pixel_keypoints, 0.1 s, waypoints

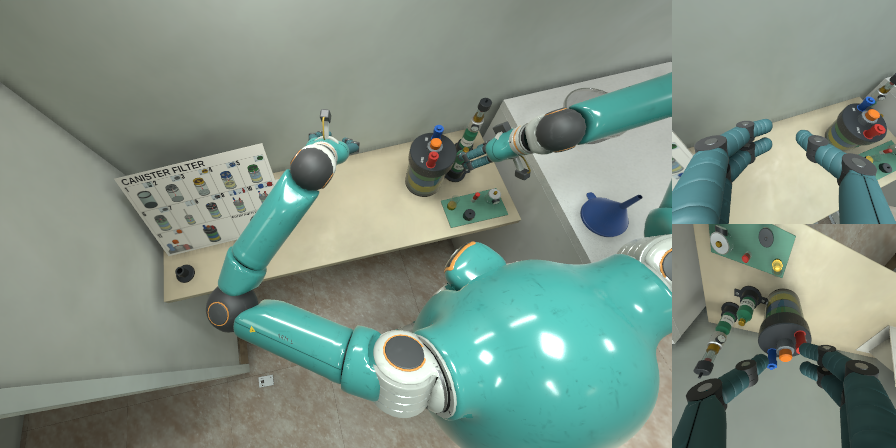R 338 -173 785, -22 -5 98, -82 55 -16, 33, tips 0 -26 145, 12 25 146, -12 25 147. L 0 -194 749, 18 -43 88, 98 13 -13, 25, tips 0 22 145, 12 -20 146, -12 -20 147. Base. Camera 988, -8 -37 -93

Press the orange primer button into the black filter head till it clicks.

done
